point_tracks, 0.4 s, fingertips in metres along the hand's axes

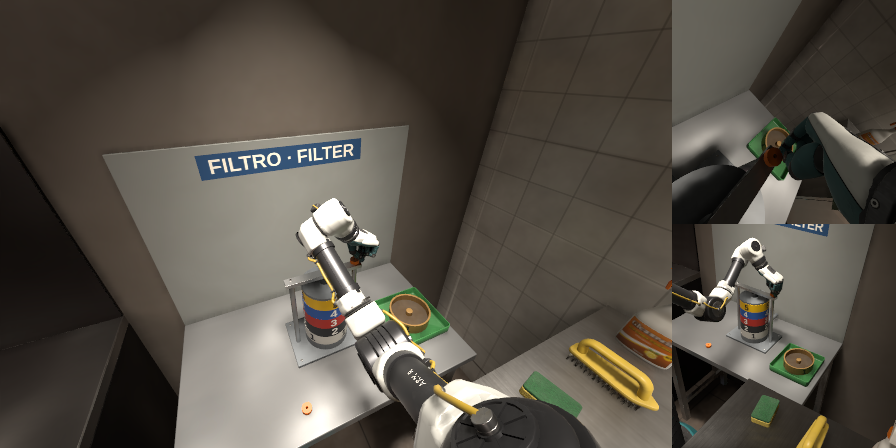R 70 109 768, 2 86 52, 79 -33 52, 0, tips 10 54 116, 17 53 124, 7 45 62, -10 42 56, -22 42 51. Base. Camera 790, 0 -85 -52
0: (359.4, 225.4, 0.706)
1: (355.7, 260.4, 0.763)
2: (360.6, 257.8, 0.773)
3 thumb: (0.010, 0.054, 0.116)
4 index: (0.017, 0.053, 0.124)
5 middle: (0.007, 0.045, 0.062)
6 ring: (-0.010, 0.042, 0.056)
7 little: (-0.022, 0.042, 0.051)
base: (0.000, 0.000, 0.000)

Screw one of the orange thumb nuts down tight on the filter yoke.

0: (357.9, 225.1, 0.706)
1: (354.0, 260.2, 0.763)
2: (358.9, 257.5, 0.773)
3 thumb: (0.019, 0.070, 0.108)
4 index: (0.024, 0.020, 0.105)
6 ring: (-0.010, 0.042, 0.057)
7 little: (-0.021, 0.041, 0.052)
